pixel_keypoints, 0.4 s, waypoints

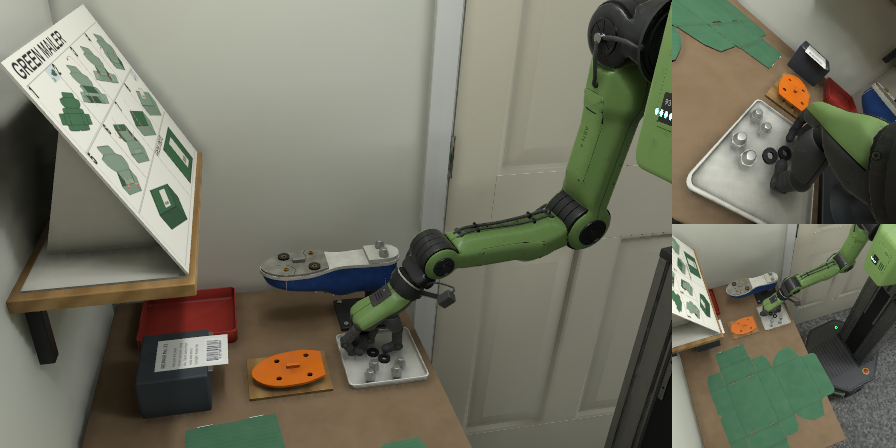R 66 236 1084, -1 87 49, -98 9 -16, 19, tips 17 23 107, 17 71 107, 6 44 72, -10 40 65. Base. Camera 1494, 0 -89 -46

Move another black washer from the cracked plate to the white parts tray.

R516493435523578445505581447t500500500i500500500m500499501r500500501 B500500500
